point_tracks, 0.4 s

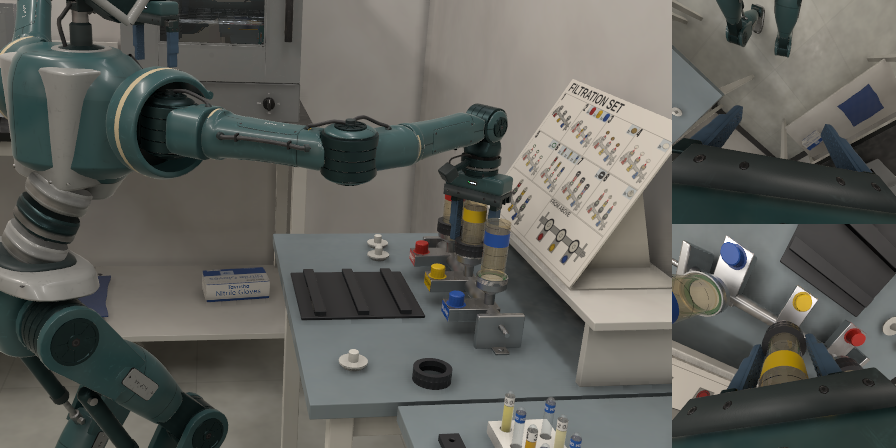R 246 23 1486, -5 94 33, -80 -24 55, 58. L -388 -358 1771, -5 94 33, -72 -27 64, 110. Base. Camera 1391, 5 -94 -33
0: (478.7, 171.8, 1.446)
1: (491.0, 241.2, 1.464)
2: (452.2, 230.5, 1.507)
10: (153.4, -0.8, 1.731)
11: (137.5, 52.7, 1.813)
12: (172.6, 60.9, 1.729)
base: (0.000, 0.000, 0.000)

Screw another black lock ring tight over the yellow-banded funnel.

0: (478.8, 171.7, 1.446)
1: (494.9, 242.2, 1.460)
2: (448.9, 229.4, 1.511)
